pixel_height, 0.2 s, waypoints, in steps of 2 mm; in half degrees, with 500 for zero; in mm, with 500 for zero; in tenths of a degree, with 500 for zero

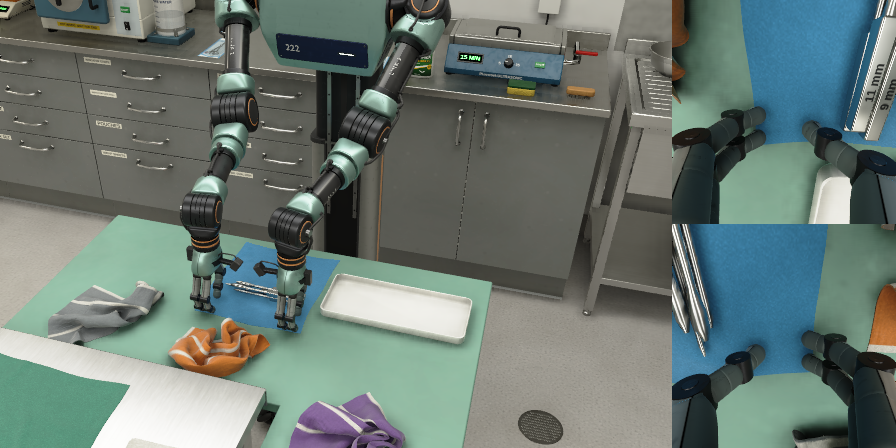R -268 1016 1240, 0 100 0, -31 0 -95, 32, tips 0 -25 146, 12 24 147, -12 24 147. L -82 1016 1181, 0 100 0, 30 0 95, 32, tips 0 25 145, 12 -24 147, -12 -24 147. Base. Camera 1884, 1 55 84, 100 -1 0

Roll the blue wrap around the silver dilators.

R211299433501498500501t500500500i500500500m500500500 L293317432500500500499t500500501i500500500m500500500 B500499500
